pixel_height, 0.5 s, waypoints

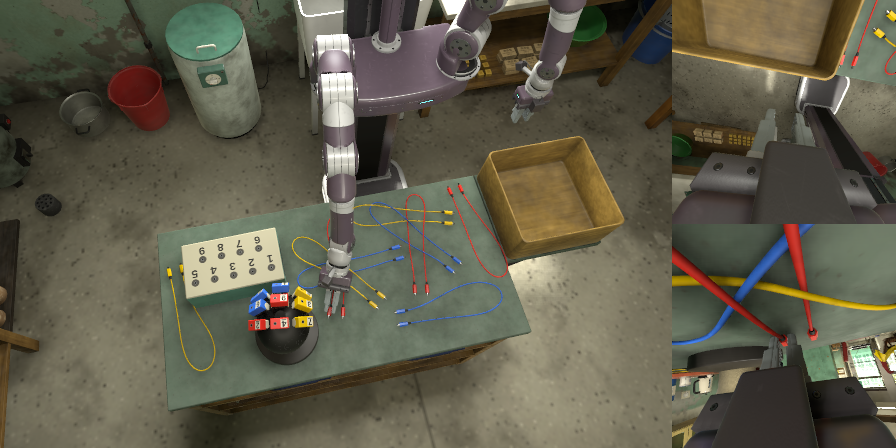R -8 1427 360, -15 71 -69, 98 0 -22, 12. L 576 1192 899, 0 100 0, -98 0 -20, 26. Base. Camera 1446, 1 91 41, 100 -1 0

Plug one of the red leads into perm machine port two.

R328299050501503498488 L520115254 B500500500
